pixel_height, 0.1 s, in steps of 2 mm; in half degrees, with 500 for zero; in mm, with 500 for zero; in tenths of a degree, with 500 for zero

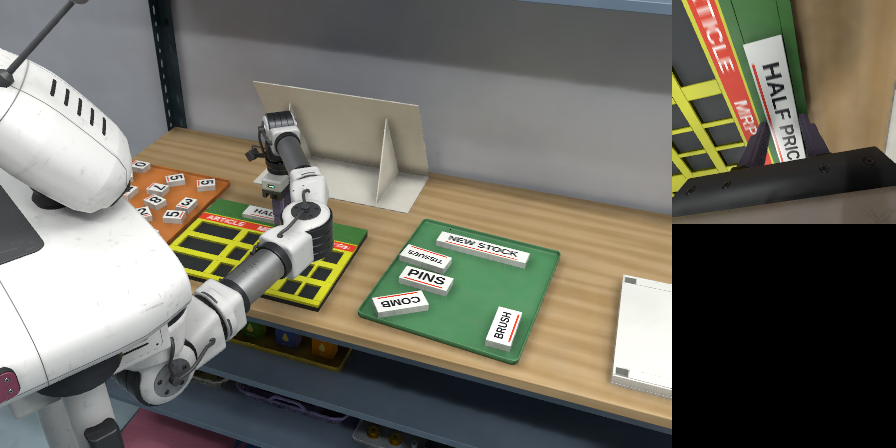R -130 886 1401, -1 100 1, 36 0 93, 41. Base. Camera 1801, -1 55 84, 100 1 0

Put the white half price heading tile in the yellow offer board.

R283213458500500500513 B500500500
